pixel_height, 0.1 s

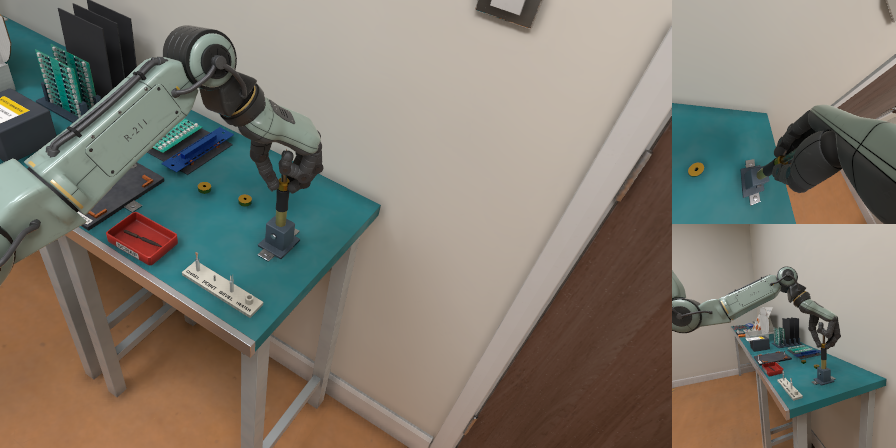R -17 552 673, 0 100 1, 95 0 31, 10, tips 19 41 148, 30 70 149, 8 71 149, -14 52 67. Camera 702, 9 69 72, 99 -13 0

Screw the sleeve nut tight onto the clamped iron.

R282179149499536501490t502519493i499492497m499491496r500500500
